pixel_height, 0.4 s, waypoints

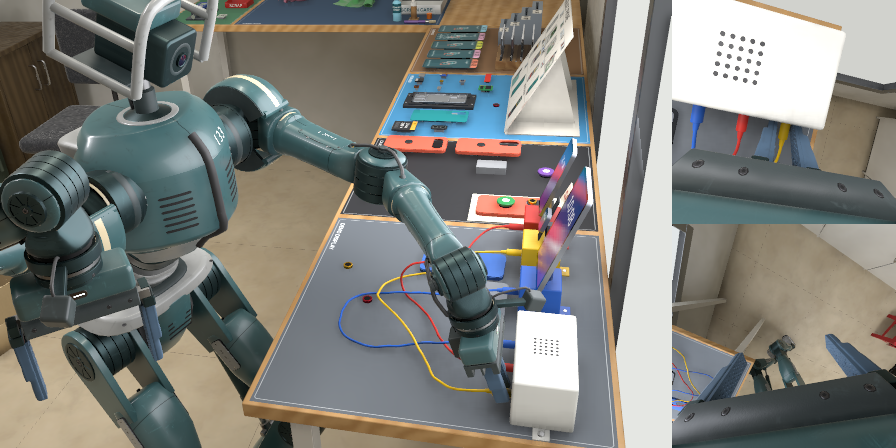R -287 505 583, 0 100 -1, -90 -1 -44, 110. L 191 775 799, 30 95 -8, -25 0 -97, 19. Base. Camera 818, -4 51 86, 100 7 0

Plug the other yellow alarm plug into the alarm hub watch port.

R098365314 L500386046500500500508 B500500500
